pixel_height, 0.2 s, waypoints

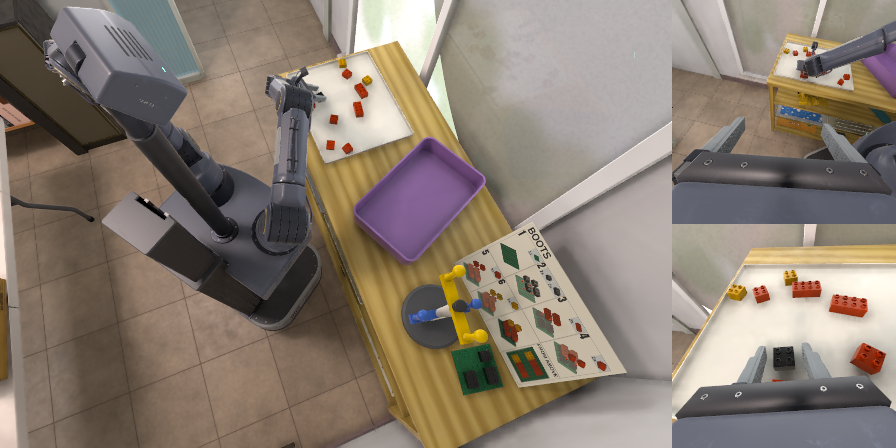R -41 1117 986, 68 60 42, 53 0 -85, 50. L -548 840 812, 68 62 40, 52 0 -86, 110. Base. Camera 1156, 2 94 35, 100 -2 0

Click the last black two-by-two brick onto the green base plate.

R319094026500500500500 L151071317 B500500500
